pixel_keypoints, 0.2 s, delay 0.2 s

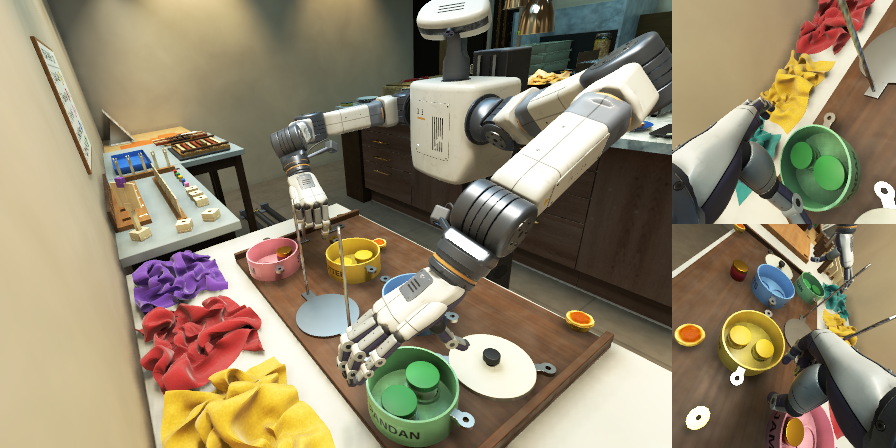R -39 12 860, 10 89 44, 38 37 -85, 29, tips 15 16 124, 15 77 125, 7 43 74, -10 40 66, -21 39 59. L 90 184 476, 8 94 32, 99 -12 11, 96, tips 14 35 108, 21 -129 107, 4 -124 111, -13 -121 110, -31 -116 94. Base. Camera 488, -10 -90 -43

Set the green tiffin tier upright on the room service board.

R476436500479499503487513496t500500500i500500500m500500499r500500500l500500500 L564585499606690510526717497t501497503i500504503m500500502r501497499l501495495 B500500500
